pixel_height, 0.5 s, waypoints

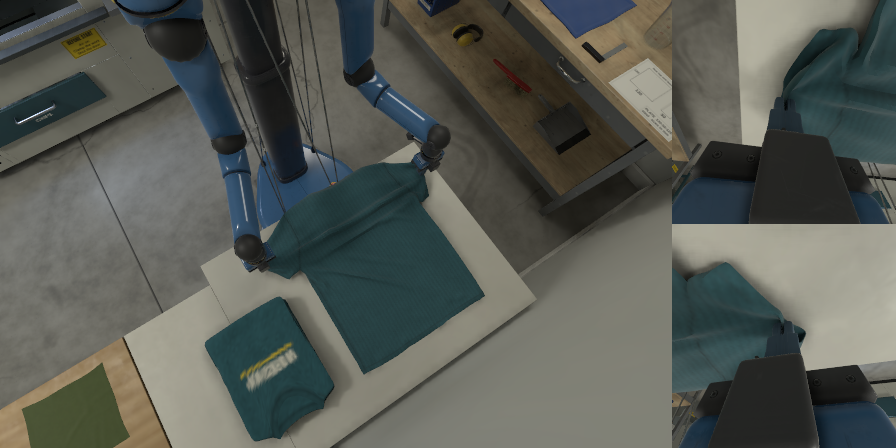R -240 1214 244, 0 100 0, -85 1 -52, 2. L 308 1207 582, 0 100 0, -85 -1 -52, 3. Base. Camera 1243, 0 95 30, 100 0 0

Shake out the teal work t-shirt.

R263262029500500500498 L417166096492500512497 B500500500
